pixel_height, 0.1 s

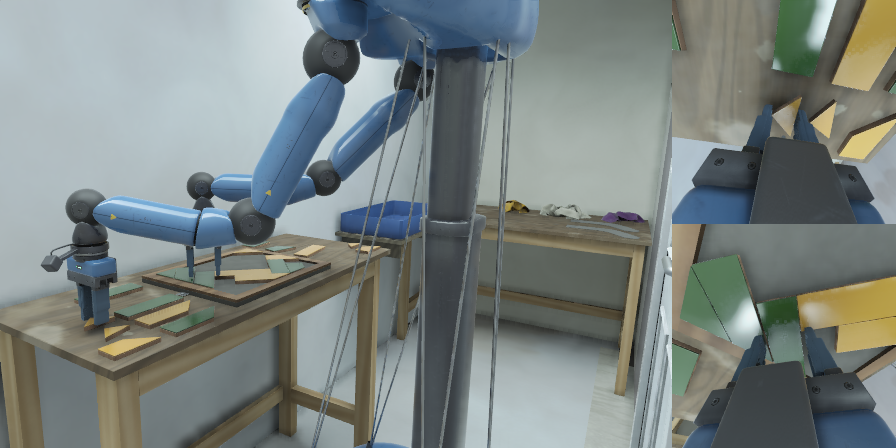R -340 360 1231, 0 100 0, 97 0 24, 57. L -486 373 938, 0 100 0, 85 1 -52, 33. Base. Camera 388, 0 18 98, 100 -2 0

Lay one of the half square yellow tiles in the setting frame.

R209265038500489500505 L097306031500500500490 B500500500
